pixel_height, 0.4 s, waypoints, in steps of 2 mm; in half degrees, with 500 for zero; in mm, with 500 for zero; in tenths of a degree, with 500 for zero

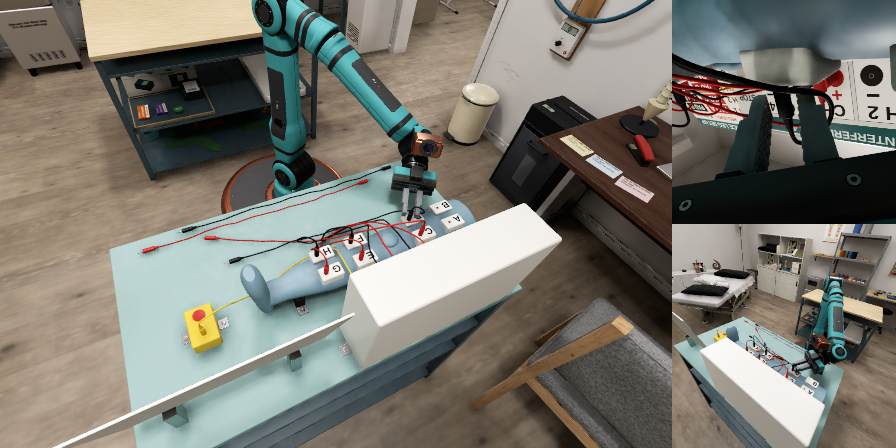R 237 675 576, -17 18 -97, 99 0 -17, 20. Base. Camera 1651, 5 79 61, 100 -7 0

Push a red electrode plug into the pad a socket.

R410210488 B500500500
